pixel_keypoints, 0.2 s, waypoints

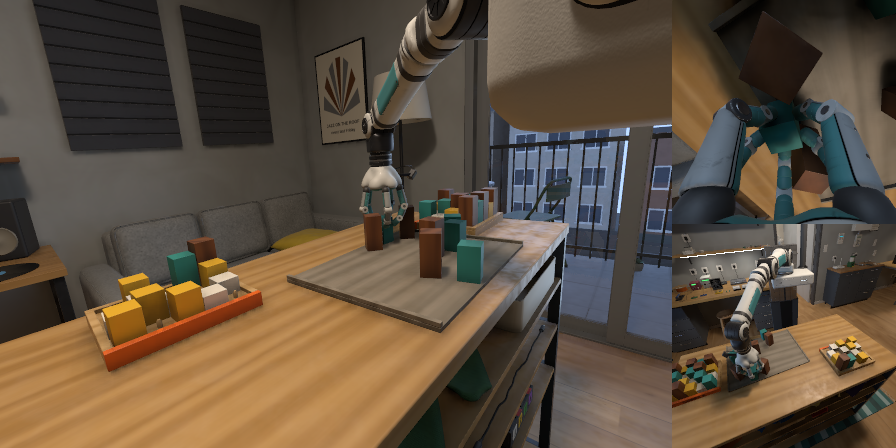R 129 -8 863, 8 97 22, -52 23 -82, 39, tips 0 -26 146, 27 -7 147, 17 23 146, -16 23 146, -27 -8 147. Base. Camera 257, -8 -97 -22

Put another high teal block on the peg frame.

R543411493548475486543481501t500510495i485503493m490489493r508487493l517505492 B500500500
